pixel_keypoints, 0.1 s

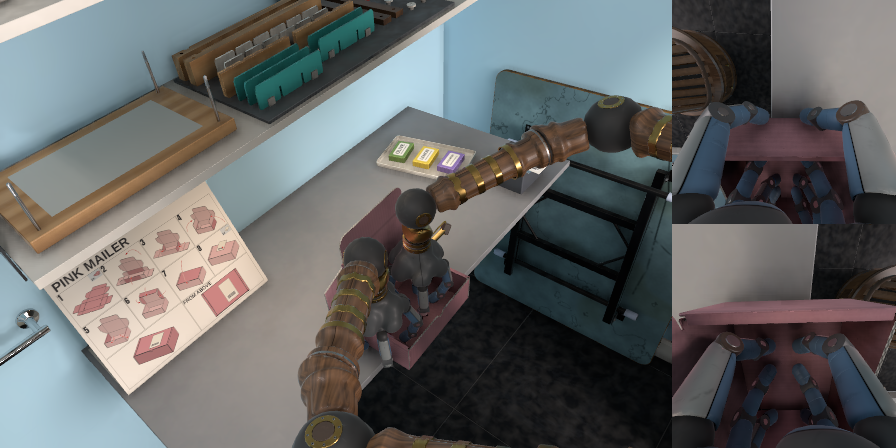R 195 175 1289, 13 73 67, 5 67 -74, 40, tips 0 -30 179, 30 0 179, 2 30 179, -30 0 179. L 106 255 1208, 18 68 71, -98 20 7, 67, tips 0 44 178, 43 0 177, 0 -43 177, -43 -1 177. Base. Camera 1940, -13 -73 -67

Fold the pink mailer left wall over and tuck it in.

R581563506580598508585630504t500499501i501500501m502502501r499498501 L539627502529678501564669502t500500500i500500500m500501500r501500500 B500500500
